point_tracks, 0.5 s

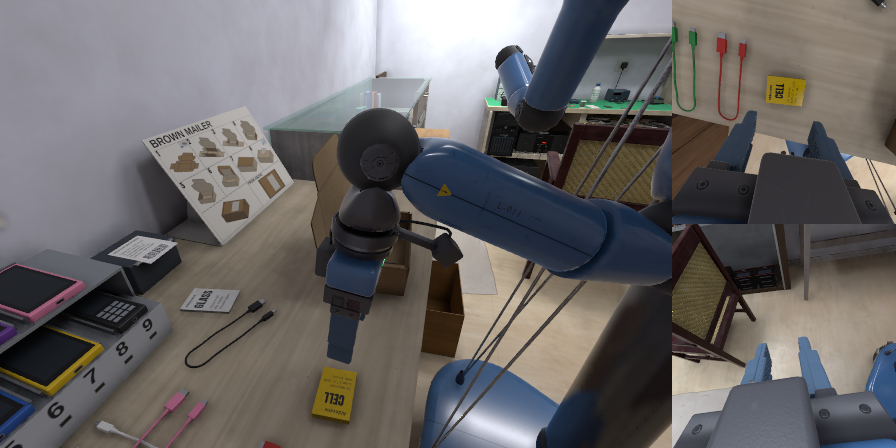R 707 -373 995, 78 60 14, -23 50 -83, 34. L 15 130 390, -10 88 46, 29 -42 86, 62. Base. Camera 1266, -3 -86 -51
0: (531.1, 80.6, 0.978)
1: (554.4, 104.3, 1.017)
2: (560.6, 107.4, 0.972)
10: (360.9, 245.9, 0.335)
11: (355.1, 306.2, 0.426)
12: (338.1, 353.0, 0.355)
base: (0.000, 0.000, 0.000)

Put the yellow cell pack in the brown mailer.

0: (531.2, 80.6, 0.978)
1: (554.5, 104.3, 1.017)
2: (560.6, 107.4, 0.972)
10: (355.2, 259.3, 0.342)
11: (359.8, 315.4, 0.433)
12: (324.4, 360.1, 0.366)
